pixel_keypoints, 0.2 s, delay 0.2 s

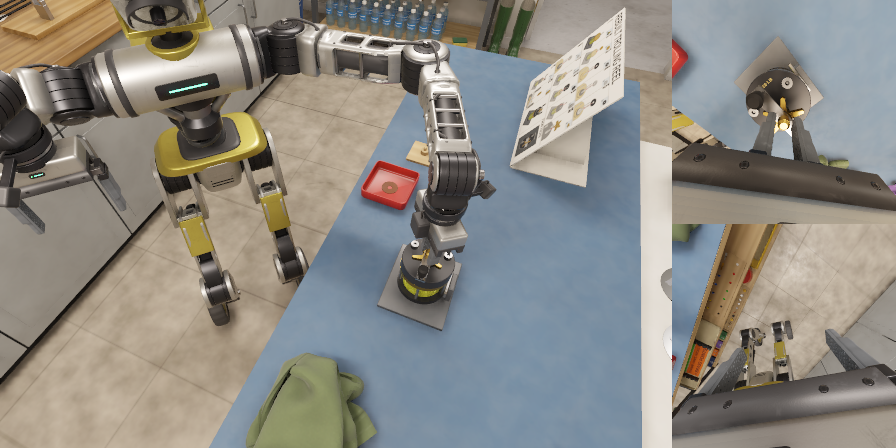R -398 -17 633, 2 61 79, -93 30 -21, 110. L 176 52 761, 2 60 80, 21 78 -59, 23. Base. Camera 793, -2 -61 -79

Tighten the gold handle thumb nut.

R197397500 L604480501596550506590531495 B500500500
